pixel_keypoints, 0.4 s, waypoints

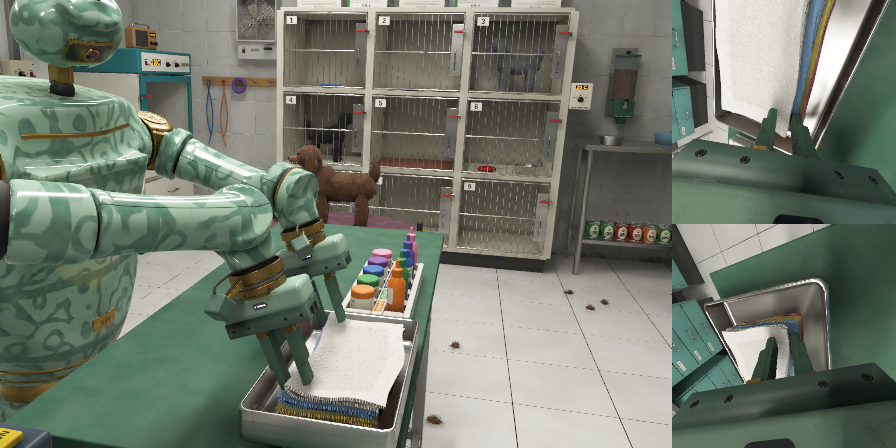R -52 193 752, 32 93 16, -92 27 28, 20. L -8 146 939, 31 94 13, -93 26 26, 20. Base. Camera 430, 3 -97 -24

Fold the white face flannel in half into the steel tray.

R423587499467713498440722498 L468524500478633501502625500 B500500500
